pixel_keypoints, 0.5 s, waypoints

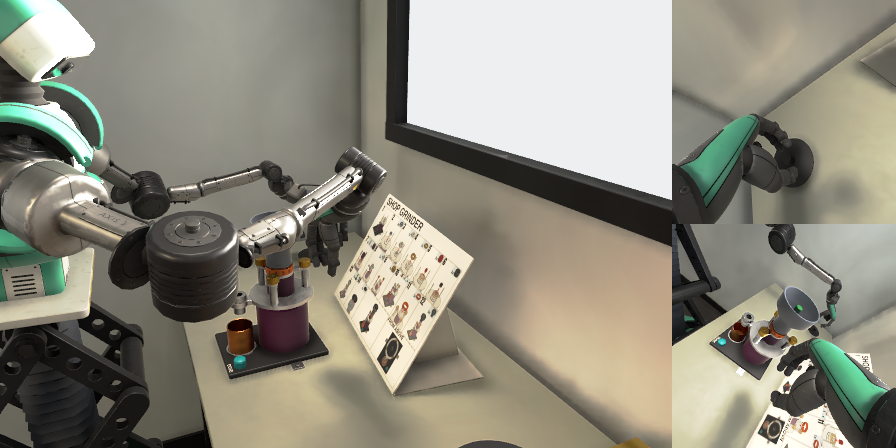R -19 73 948, 2 94 34, -45 -30 84, 30, tips 15 24 125, 23 69 125, 6 69 125, -10 40 66, -21 39 59. L -76 24 1530, 2 94 34, -91 16 -39, 31, tips 15 -24 125, 24 -69 125, 6 -70 125, -10 -40 66, -21 -39 60. Base. Camera 651, -2 -94 -35

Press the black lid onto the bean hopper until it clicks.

R505515478511617479501600477t500500499i500500500m500500500r500500499l500499501 L477461531471520528485514533t500500500i500500500m500500500r500500500l500500500 B500500500
